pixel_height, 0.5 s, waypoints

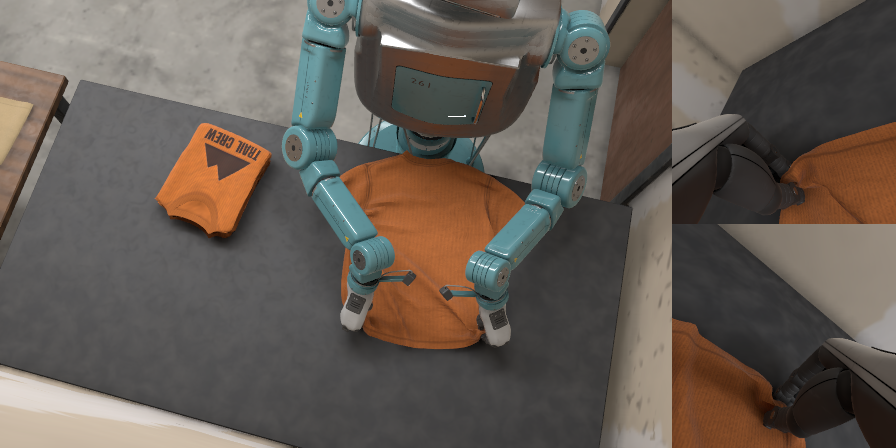R 18 1513 271, 3 100 6, -45 7 -89, 1, tips 15 35 126, 19 51 126, 4 51 126. L 297 1512 238, -3 100 6, -44 -7 90, 0, tips 15 -35 126, 21 -51 126, 4 -49 126. Base. Camera 1528, -2 95 31, 100 2 0

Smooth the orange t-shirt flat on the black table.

R356314024500500500499t502522493i500487495m500493496 L486329025500505500499t502479493i499513495m501506497 B500500500
